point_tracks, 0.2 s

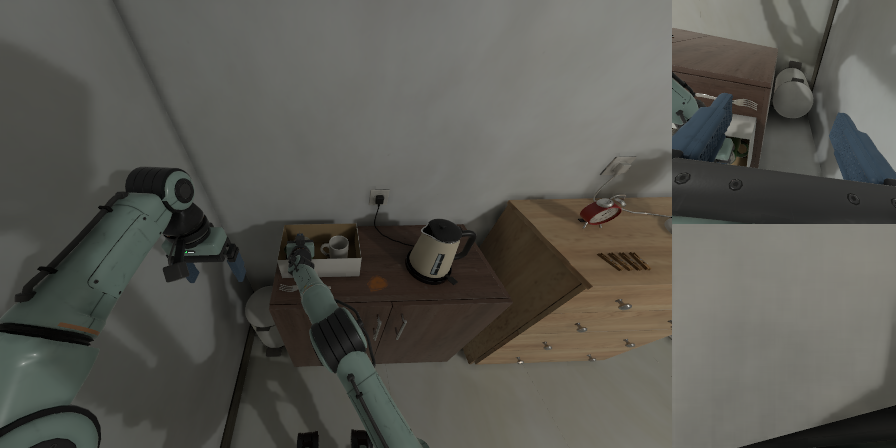R -144 55 900, -16 -37 92, -99 4 -16, 2. L -262 110 492, 0 73 69, -100 2 -2, 94. Camera 776, 0 -73 -69
0: (299.7, 251.1, 0.790)
1: (301.9, 236.7, 0.901)
2: (296.5, 236.9, 0.898)
10: (191.9, 235.6, 0.410)
11: (189.6, 273.9, 0.491)
12: (242.1, 272.5, 0.493)

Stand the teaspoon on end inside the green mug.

0: (299.7, 251.0, 0.790)
1: (303.9, 236.7, 0.903)
2: (294.5, 237.2, 0.897)
10: (191.9, 235.6, 0.410)
11: (189.6, 273.8, 0.491)
12: (242.1, 272.5, 0.493)
